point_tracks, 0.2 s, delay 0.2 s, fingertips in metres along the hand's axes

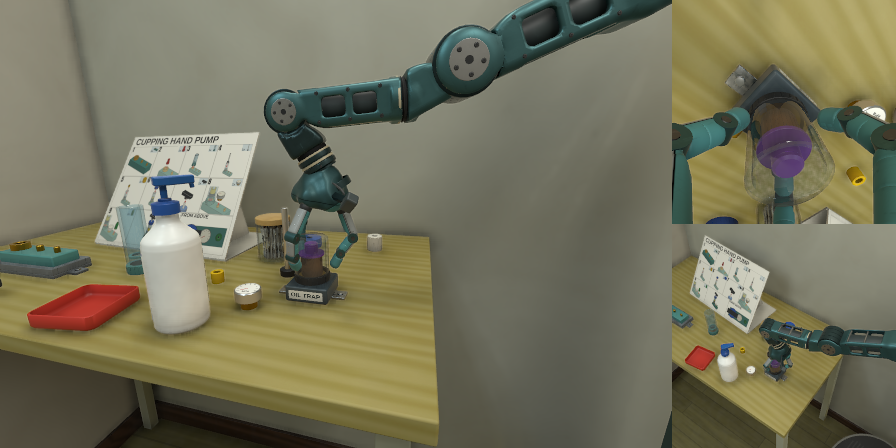R -43 57 549, -17 96 25, -99 -16 -2, 67, tips 0 -42 152, 36 21 152, -36 21 152. Base. Camera 261, -2 -97 -24
0: (321.0, 188.7, 0.520)
1: (334.7, 259.2, 0.550)
2: (286.3, 251.3, 0.548)
3 thumb: (0.000, -0.042, 0.152)
4 index: (0.036, 0.021, 0.152)
5 middle: (-0.036, 0.021, 0.152)
base: (0.000, 0.000, 0.000)

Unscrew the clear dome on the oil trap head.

0: (315.9, 190.2, 0.505)
1: (325.9, 266.2, 0.520)
2: (297.1, 245.7, 0.579)
3 thumb: (0.000, -0.042, 0.153)
4 index: (0.036, 0.021, 0.153)
5 middle: (-0.035, 0.020, 0.153)
